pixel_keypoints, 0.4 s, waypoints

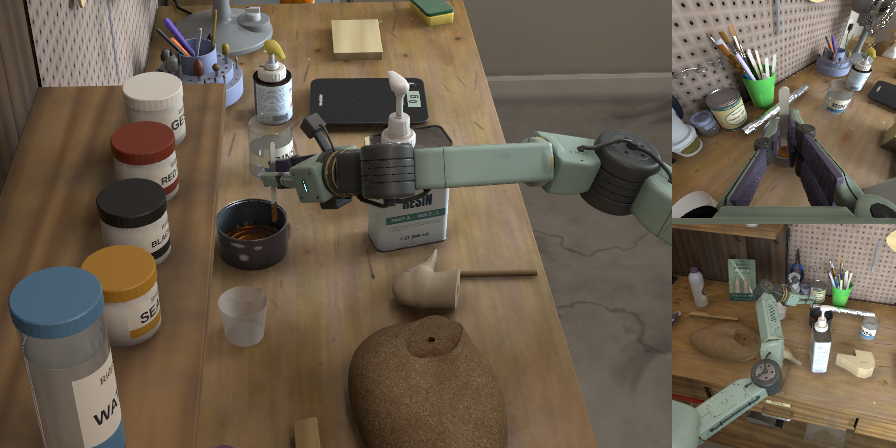R -86 -69 1628, -62 0 78, 71 -41 56, 8. Base. Camera 1980, 0 -81 -59

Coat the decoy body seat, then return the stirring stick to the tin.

R562475453496486453505476451 B500500500
